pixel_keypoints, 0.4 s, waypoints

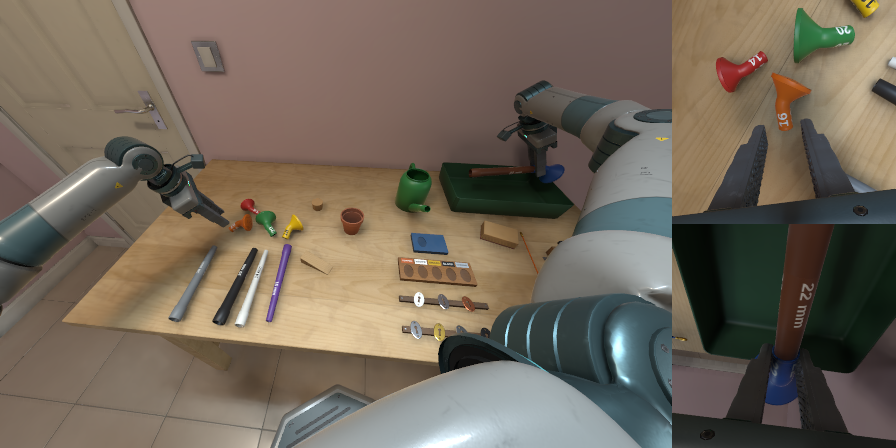R 691 -186 767, 55 62 56, 10 -71 69, 25. L -343 -21 668, 19 41 89, 55 71 -45, 37. Base. Head -26 46. Camera 548, 0 -69 -72

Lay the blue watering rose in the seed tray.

R690389539695433546692427523 L364466551395504543389486542 B500500500
